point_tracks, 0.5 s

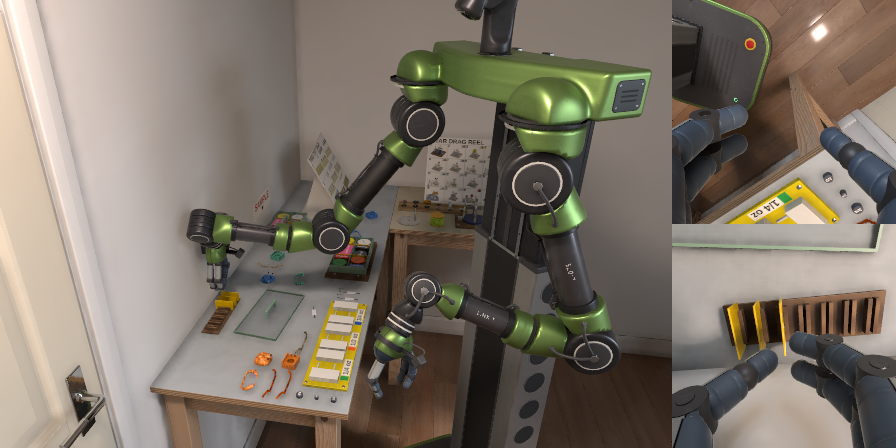R -341 178 1508, 1 91 43, -18 42 -89, 8, tips 0 -13 145, 12 12 146, -12 12 146. L 122 356 1118, 1 91 42, -83 24 -50, 52, tips 0 35 145, 12 -34 147, -12 -34 147. Base. Camera 893, -1 -91 -42
0: (215.8, 247.2, 1.457)
1: (222.2, 280.4, 1.520)
2: (218.6, 285.4, 1.495)
3: (0.000, -0.013, 0.145)
4: (0.012, 0.012, 0.146)
5: (-0.012, 0.012, 0.146)
10: (392.6, 340.3, 1.067)
11: (377.5, 391.0, 1.099)
12: (402.9, 377.8, 1.136)
13: (0.000, 0.035, 0.145)
14: (0.012, -0.034, 0.147)
15: (-0.012, -0.034, 0.147)
base: (0.000, 0.000, 0.000)

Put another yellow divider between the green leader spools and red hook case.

0: (217.5, 258.7, 1.473)
1: (223.3, 291.2, 1.536)
2: (219.9, 296.2, 1.511)
10: (392.6, 340.2, 1.067)
11: (377.4, 390.9, 1.099)
12: (402.9, 377.7, 1.136)
13: (0.000, 0.036, 0.145)
